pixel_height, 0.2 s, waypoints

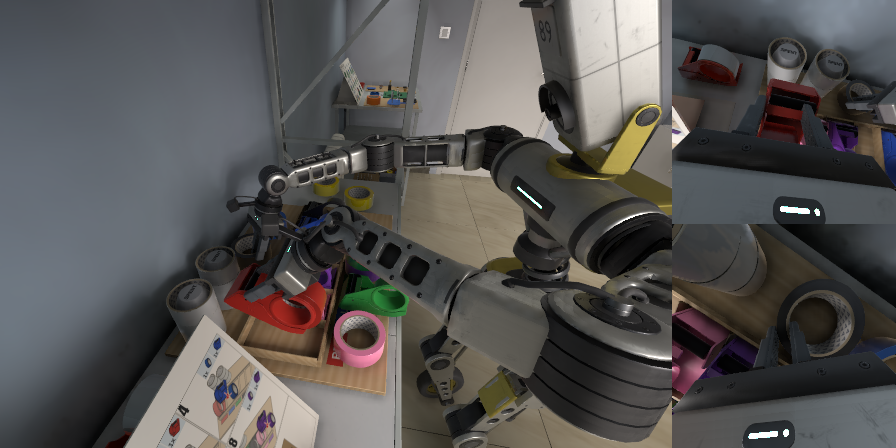R -205 543 604, -28 94 -20, -58 0 81, 17. L -135 406 372, -74 66 12, 17 1 98, 49. Base. Camera 605, 0 59 80, 100 -1 0

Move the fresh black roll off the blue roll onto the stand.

R257253058500500500483 L261296162500499499481 B500500500
